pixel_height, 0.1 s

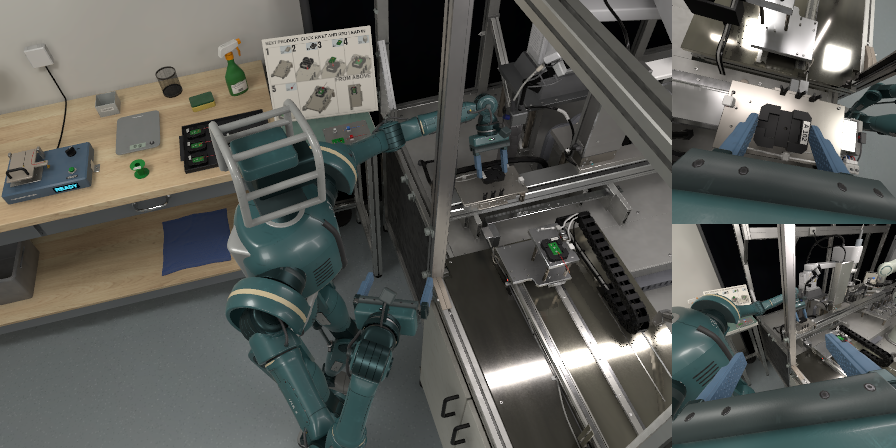R 38 936 587, 29 28 91, 95 -15 -26, 110. L 369 1283 1193, 11 85 -52, -98 0 -22, 70. Base. Camera 1368, -7 78 62, 100 9 0

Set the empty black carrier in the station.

L492170083500500500490 B500500500
